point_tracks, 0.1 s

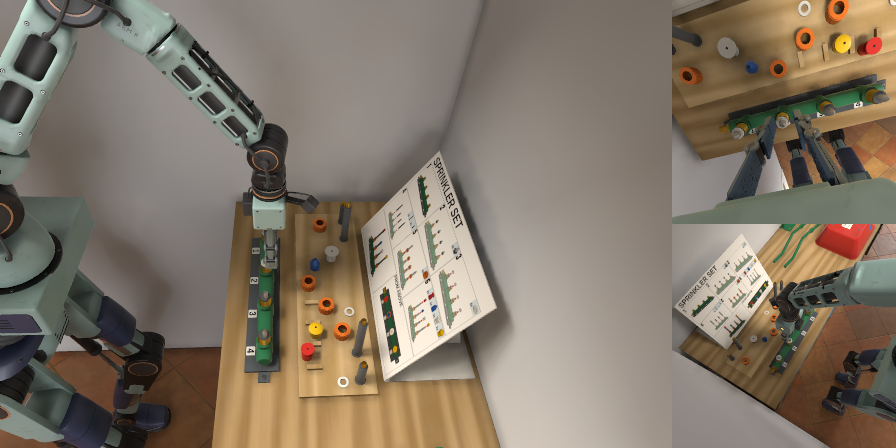R -140 62 1029, -8 69 72, 8 72 -69, 33. Base. Camera 912, 8 -69 -72
0: (269.1, 212.6, 0.943)
1: (270.5, 242.5, 1.047)
2: (270.1, 261.3, 1.011)
base: (0.000, 0.000, 0.000)

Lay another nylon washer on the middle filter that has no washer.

0: (290.3, 218.6, 0.930)
1: (289.5, 248.3, 1.035)
2: (289.7, 267.5, 0.999)
